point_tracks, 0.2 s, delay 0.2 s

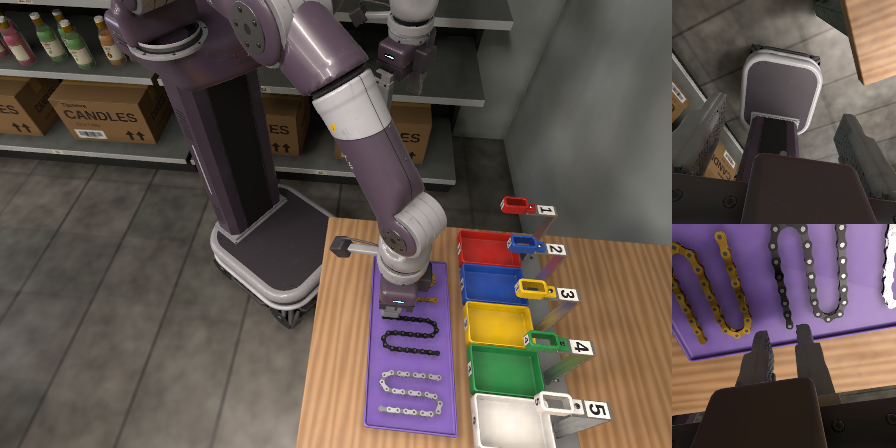R 91 129 661, 0 58 81, -12 81 -58, 22. L 113 -224 724, 0 58 81, -64 62 -45, 94. Camera 1450, 0 -59 -81
0: (399.5, 265.3, 0.563)
1: (390.6, 289.6, 0.673)
2: (389.6, 313.1, 0.649)
10: (407.3, 34.9, 0.627)
11: (378.8, 114.8, 0.699)
12: (414.9, 84.2, 0.750)

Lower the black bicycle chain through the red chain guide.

0: (391.4, 276.0, 0.586)
1: (383.8, 298.3, 0.695)
2: (382.8, 321.3, 0.671)
10: (407.3, 35.0, 0.627)
11: (378.9, 114.8, 0.699)
12: (414.9, 84.3, 0.750)
